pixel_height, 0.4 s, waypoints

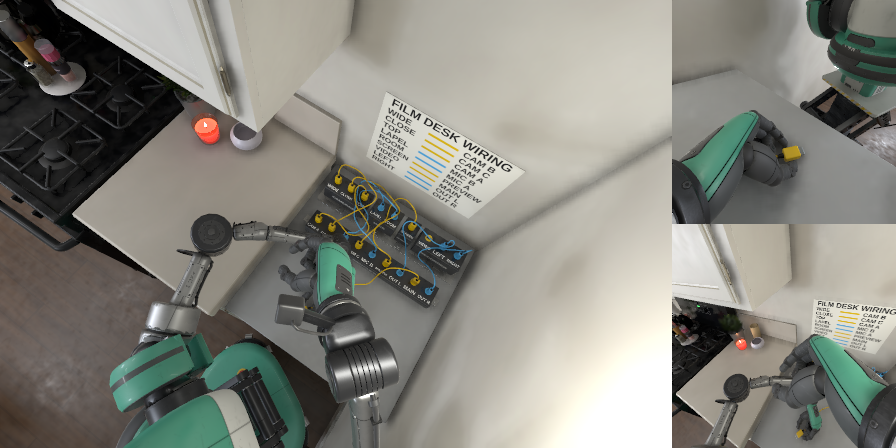R -27 522 137, -61 74 27, 41 0 91, 10, tips 15 29 124, 15 65 126, 6 43 74, -10 40 66, -22 39 59. L 0 1014 120, -61 74 -28, -42 0 91, 16, tips 16 -25 125, 15 -68 125, 6 -43 74, -10 -40 66, -22 -39 59. Base. Camera 1028, 8 93 36, 100 -8 0

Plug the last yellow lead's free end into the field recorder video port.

Rt500500500i500500500m500500500r500500500l501500499 L306308012500500500492t499494500i500505500m500500500r500500500l500501500 B500500500
